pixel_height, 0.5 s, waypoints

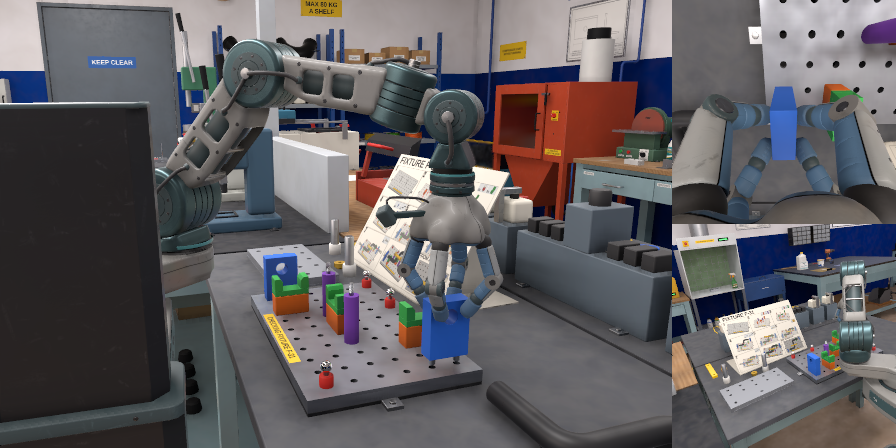R 155 283 744, 0 100 0, 45 0 89, 37, tips 0 -29 156, 27 0 156, 0 28 156, -28 0 156. Base. Camera 401, 0 22 98, 100 1 0

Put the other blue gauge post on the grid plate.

R446305114499500499485t500511495i481500491m500482491r519500491 B500500500
